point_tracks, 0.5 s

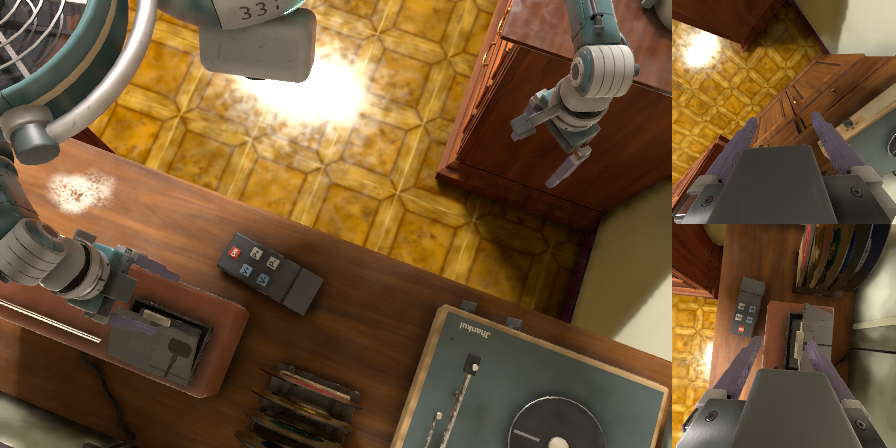R -250 111 866, 37 35 86, -35 91 -22, 68. L 306 -103 936, -3 34 94, 49 83 -28, 80. Camera 1862, 0 -23 -97
0: (98.2, 277.9, 0.763)
1: (170.8, 272.3, 0.875)
2: (145.1, 330.6, 0.856)
10: (565.6, 116.3, 0.824)
11: (554.6, 182.0, 0.923)
12: (516.5, 130.0, 0.950)

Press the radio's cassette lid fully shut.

0: (118.1, 265.9, 0.812)
1: (184.6, 261.7, 0.924)
2: (160.8, 316.7, 0.905)
10: (565.7, 116.2, 0.824)
11: (554.6, 181.9, 0.923)
12: (516.6, 129.9, 0.950)
